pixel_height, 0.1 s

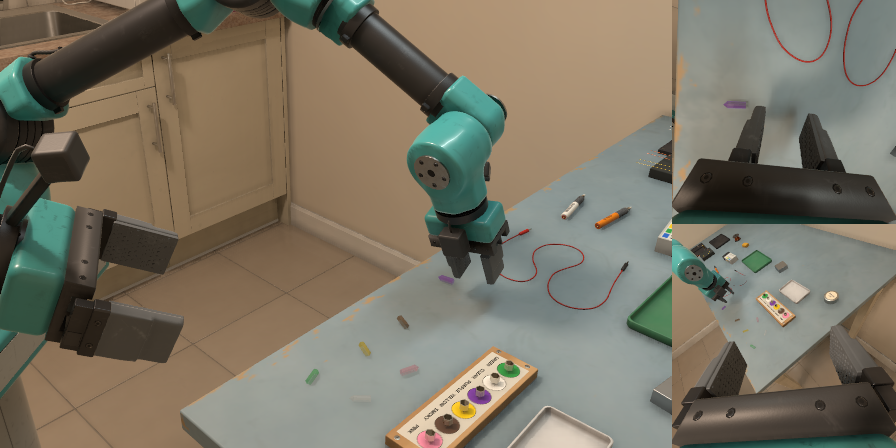R -135 291 429, 87 43 24, 23 9 -97, 94. L 199 510 812, 31 94 11, 78 -19 -59, 41. Camera 559, 0 48 88, 100 0 0

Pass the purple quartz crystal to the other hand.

L475264049495476502500
